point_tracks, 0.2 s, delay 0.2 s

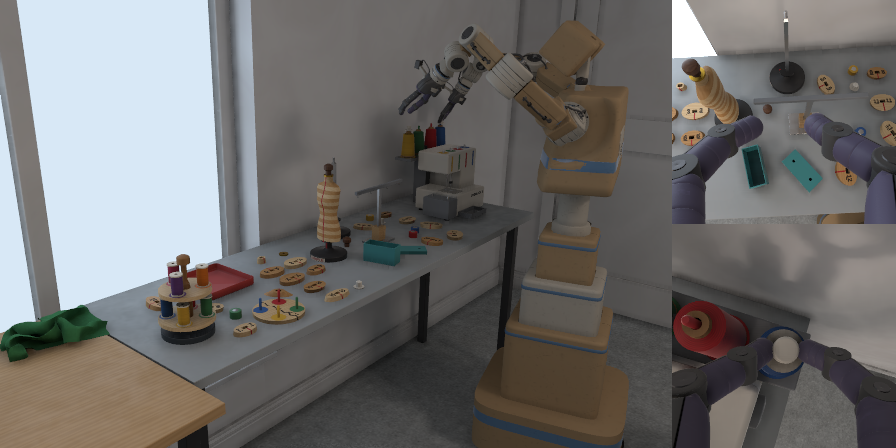R 454 -451 2699, -45 73 51, 44 -32 84, 14, tips 0 -14 146, 0 17 147. L 222 -354 1952, -53 54 66, 67 -22 71, 28, tips 0 22 146, 0 -22 147. Base. Camera 721, 0 -95 -30
0: (455.9, 95.1, 2.638)
1: (439.3, 119.0, 2.685)
2: (441.6, 117.6, 2.713)
3: (0.000, -0.014, 0.146)
4: (0.000, 0.017, 0.147)
10: (430.3, 83.1, 1.873)
11: (410.6, 108.6, 1.969)
12: (401.6, 110.1, 1.935)
13: (0.000, 0.022, 0.146)
14: (0.000, -0.022, 0.147)
base: (0.000, 0.000, 0.000)

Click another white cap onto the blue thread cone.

0: (455.9, 99.3, 2.642)
1: (439.8, 122.8, 2.695)
2: (441.2, 121.9, 2.712)
3: (0.000, 0.010, 0.133)
4: (0.000, -0.021, 0.124)
10: (430.6, 83.0, 1.871)
11: (410.9, 108.6, 1.968)
12: (401.8, 110.1, 1.933)
